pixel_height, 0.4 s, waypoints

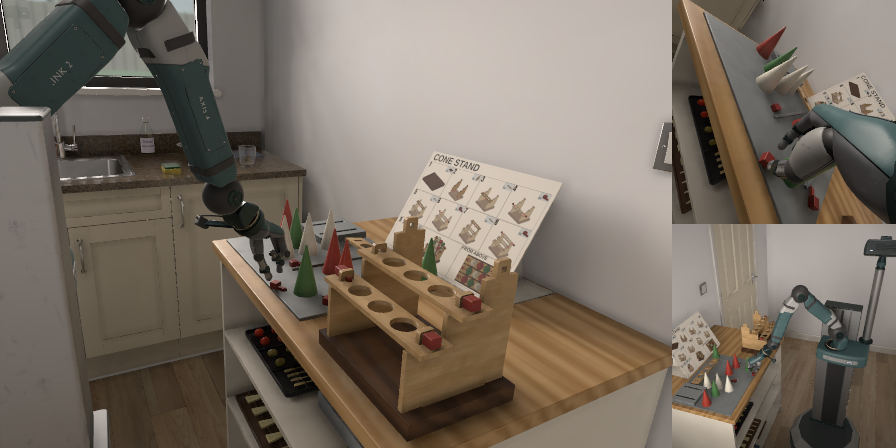R -120 423 966, 17 99 1, 51 -9 85, 11, tips 15 28 124, 15 65 126, 6 44 74. Base. Camera 473, 1 31 95, 100 -4 0

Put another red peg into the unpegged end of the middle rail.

R274280025501501501494t500506500i500494500m500500500 B500500500
